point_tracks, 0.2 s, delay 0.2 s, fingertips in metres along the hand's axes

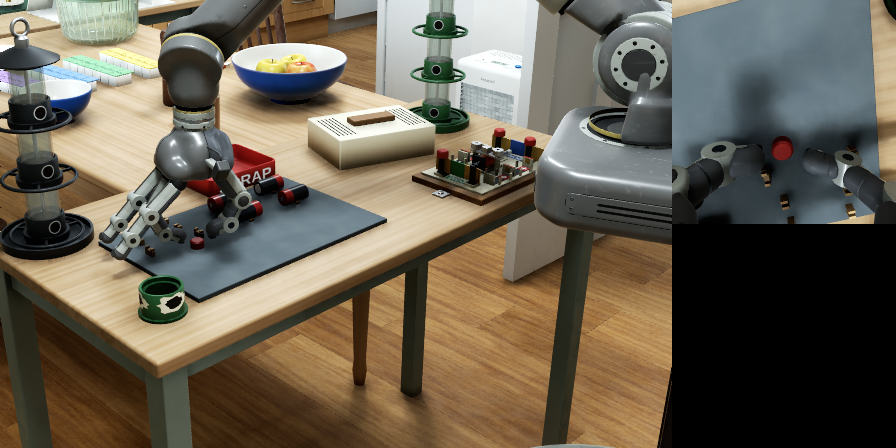R -210 19 1432, -4 92 40, -88 16 -45, 31, tips 0 -29 158, 30 124 157, 0 26 160, -30 125 157. Base. Camera 1403, 1 -91 -42
0: (193.8, 160.6, 1.384)
1: (211.2, 233.2, 1.444)
2: (178.9, 238.8, 1.421)
3 thumb: (0.000, -0.029, 0.158)
4 index: (0.030, 0.124, 0.157)
5 middle: (0.000, 0.026, 0.160)
6 ring: (-0.030, 0.125, 0.157)
base: (0.000, 0.000, 0.000)

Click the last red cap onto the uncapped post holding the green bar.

0: (194.3, 167.7, 1.389)
1: (211.3, 239.9, 1.448)
2: (179.5, 245.4, 1.425)
3 thumb: (0.000, -0.028, 0.158)
4 index: (0.030, 0.125, 0.157)
5 middle: (0.000, 0.025, 0.160)
6 ring: (-0.030, 0.124, 0.157)
